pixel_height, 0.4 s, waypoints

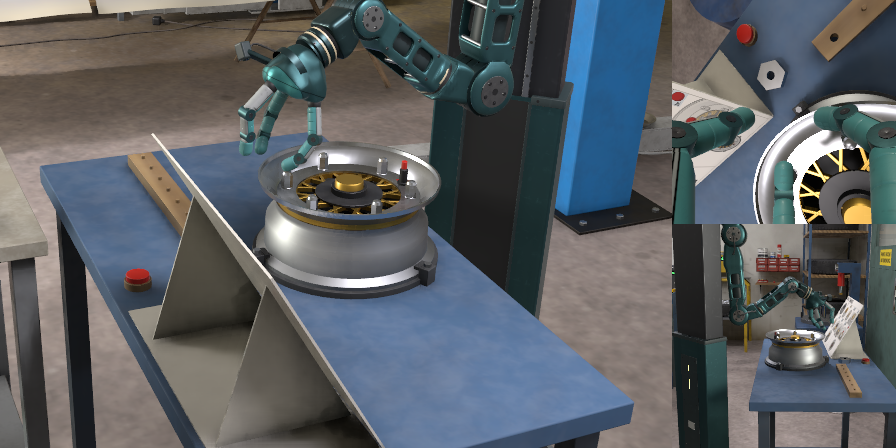R -74 628 1527, -35 91 -21, 69 41 60, 58, tips 0 -37 153, 33 19 153, -32 19 152. Base. Camera 813, 2 44 90, 100 -4 0

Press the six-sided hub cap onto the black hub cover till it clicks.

R214188141509490494500t500500500i500500500m500500500 B500500500
